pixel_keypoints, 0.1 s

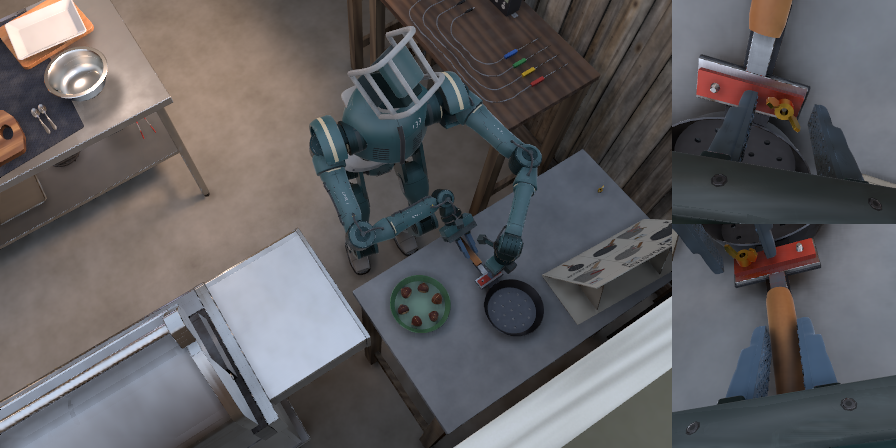R 447 94 2014, 49 85 22, -83 53 -18, 23. L 525 150 1977, 5 42 90, 80 -56 21, 43. Base. Camera 2849, -6 -41 -91

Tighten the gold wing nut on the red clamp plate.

R617495500635538499630543501 L666546500662555502656579498 B500500500
